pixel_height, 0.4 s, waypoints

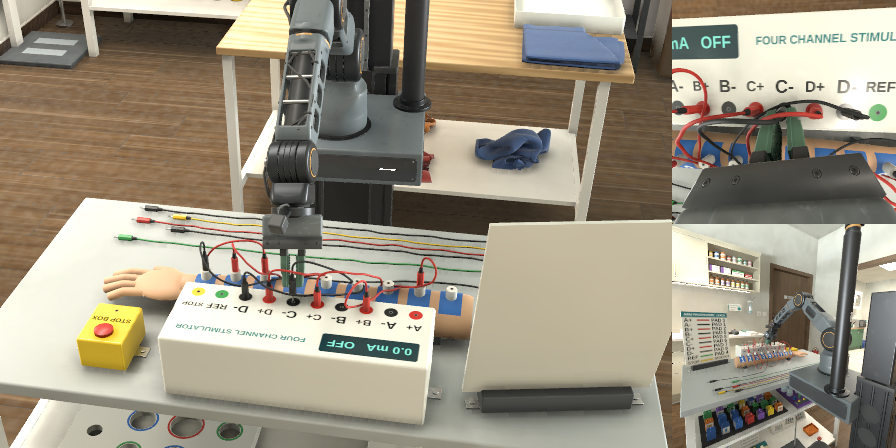R -68 880 1191, 0 87 -50, -100 0 0, 10. Base. Camera 1035, 0 54 84, 100 0 0

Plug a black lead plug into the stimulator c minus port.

R292281147500500500490 B500500500
